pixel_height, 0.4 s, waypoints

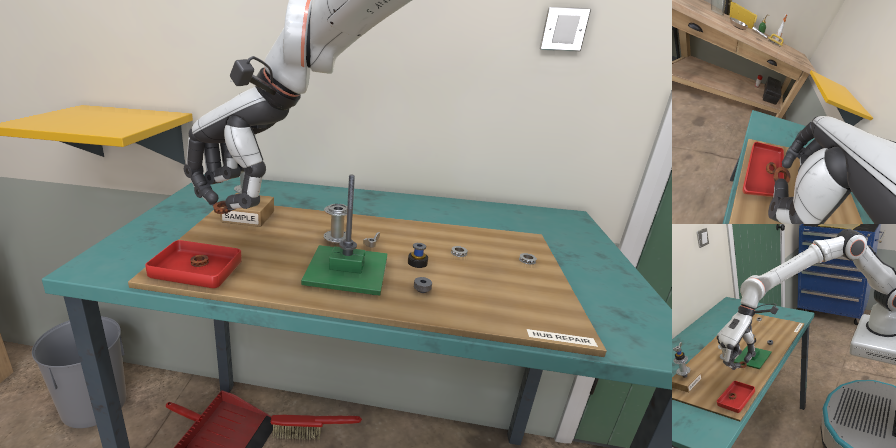R -169 265 640, -6 99 -11, -85 1 53, 11, tips 24 43 155, 25 86 158, 9 64 89, -14 62 79, -31 59 72. Base. Camera 401, 2 41 91, 100 -4 0

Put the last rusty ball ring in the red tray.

R181241075505482499489t501512495i502487493m500500500r500500500l501500500 B500500500
